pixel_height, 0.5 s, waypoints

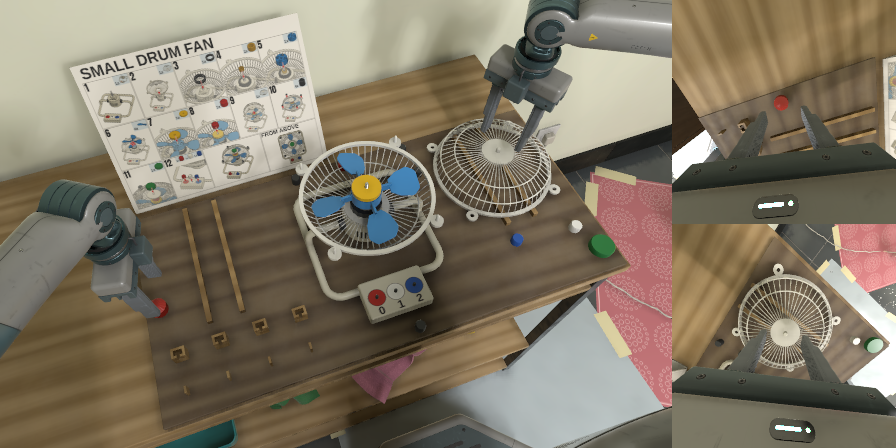R 305 723 629, 0 100 0, 75 0 -66, 64. L -335 769 329, 1 100 0, -15 0 99, 63. Base. Camera 849, -2 86 51, 100 2 0

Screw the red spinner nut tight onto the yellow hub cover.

R503133126500500500500 L146294074500500501500 B500500500
